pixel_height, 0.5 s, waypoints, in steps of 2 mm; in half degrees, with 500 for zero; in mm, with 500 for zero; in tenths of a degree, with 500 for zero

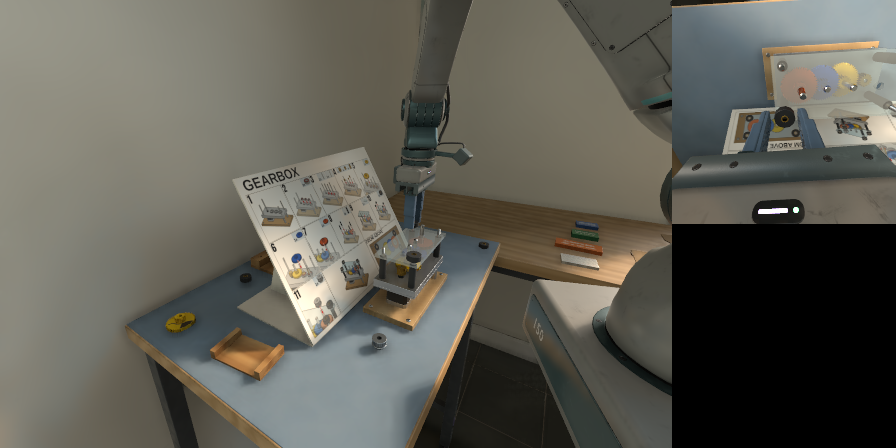R 162 243 629, -1 100 -1, -54 -1 -84, 33. Base. Camera 1231, -1 37 93, 100 1 0

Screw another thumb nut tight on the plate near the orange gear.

R411218494502416500500 B500500500
